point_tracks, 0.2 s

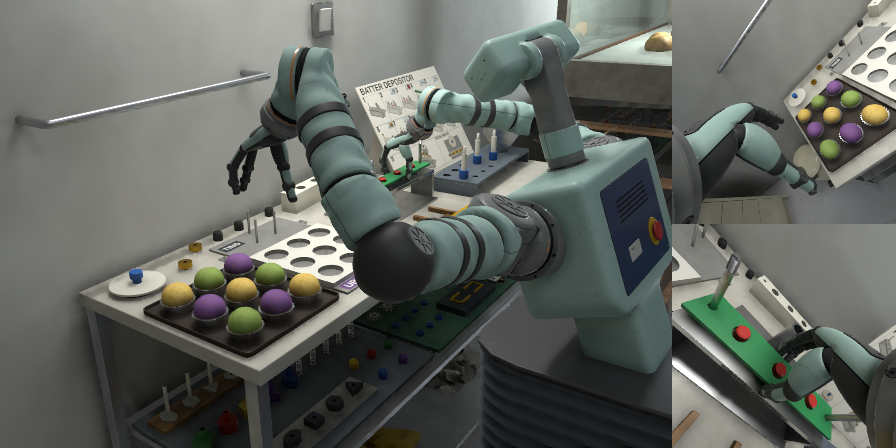R 149 -124 1656, 3 92 38, -80 -21 56, 43, tips 13 10 105, 20 66 106, 5 66 105. L -105 -49 1012, 4 93 36, 83 18 -54, 81, tips 13 10 103, 18 -89 104, 3 -90 105. Base. Camera 592, -4 -93 -37
0: (396.2, 123.9, 1.610)
1: (407.1, 174.2, 1.638)
2: (384.9, 169.9, 1.674)
3: (0.013, 0.010, 0.105)
4: (0.020, 0.066, 0.106)
5: (0.005, 0.066, 0.105)
10: (258.4, 110.1, 0.969)
11: (291.2, 195.1, 0.985)
12: (239.3, 185.0, 1.039)
13: (0.013, 0.010, 0.103)
14: (0.018, -0.089, 0.104)
15: (0.003, -0.090, 0.105)
base: (0.000, 0.000, 0.000)

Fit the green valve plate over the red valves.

0: (396.1, 116.7, 1.605)
1: (408.9, 167.7, 1.631)
2: (382.8, 162.7, 1.672)
3: (0.013, 0.003, 0.105)
4: (0.020, 0.073, 0.106)
5: (0.005, 0.073, 0.105)
10: (258.4, 110.0, 0.969)
11: (291.2, 195.0, 0.985)
12: (239.2, 184.9, 1.039)
